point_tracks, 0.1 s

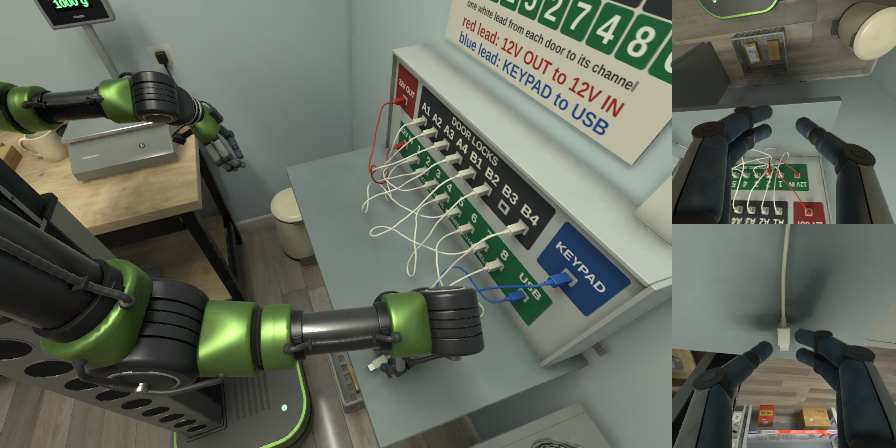R 87 240 591, -7 73 68, 54 60 -59, 23, tips 0 -21 145, 12 20 146, -12 20 146. L -246 -162 796, 42 56 72, -10 -76 64, 24, tips 0 21 146, 12 -20 146, -12 -20 146. Base. Camera 657, -5 -64 -76
0: (394.8, 318.2, 0.510)
1: (374.8, 342.9, 0.604)
2: (389.5, 362.4, 0.579)
3: (0.000, -0.021, 0.145)
4: (0.012, 0.020, 0.146)
5: (-0.012, 0.020, 0.146)
10: (201.7, 120.3, 0.710)
11: (237.2, 152.7, 0.810)
12: (235.3, 163.9, 0.782)
13: (0.000, 0.021, 0.146)
14: (0.012, -0.020, 0.146)
15: (-0.012, -0.020, 0.146)
base: (0.000, 0.000, 0.000)

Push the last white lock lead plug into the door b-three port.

0: (394.8, 319.0, 0.511)
1: (374.9, 343.4, 0.606)
2: (389.2, 363.0, 0.580)
3: (0.000, -0.020, 0.145)
4: (0.012, 0.019, 0.146)
5: (-0.012, 0.019, 0.146)
10: (201.7, 120.3, 0.710)
11: (237.2, 152.7, 0.810)
12: (235.4, 163.8, 0.782)
